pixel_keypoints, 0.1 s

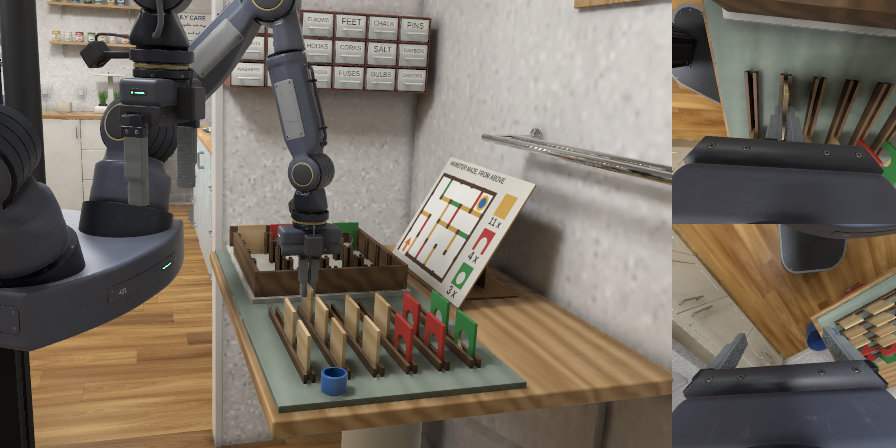R -198 -45 783, -4 97 22, 22 -21 95, 110. L -53 123 1277, -4 97 22, 96 -2 27, 5. Base. Camera 1265, 4 -97 -22

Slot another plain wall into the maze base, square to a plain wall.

R327283500 L473500500476591499467592500 B500500500
